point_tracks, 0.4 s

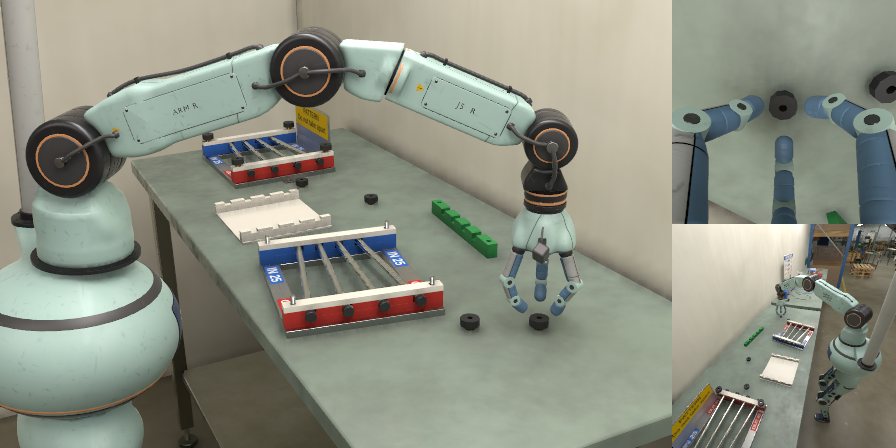R 306 115 1244, 4 93 36, -70 -23 67, 40, tips 0 -28 147, 24 14 147, -24 14 147. Base. Camera 623, -4 -93 -37
0: (542.7, 225.1, 1.201)
1: (556.0, 305.3, 1.224)
2: (521.7, 293.7, 1.264)
3: (0.000, -0.028, 0.147)
4: (0.024, 0.014, 0.147)
5: (-0.024, 0.014, 0.147)
base: (0.000, 0.000, 0.000)

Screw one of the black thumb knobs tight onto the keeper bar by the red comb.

0: (542.4, 242.7, 1.213)
1: (555.6, 321.6, 1.237)
2: (521.8, 309.7, 1.276)
5: (-0.024, 0.014, 0.146)
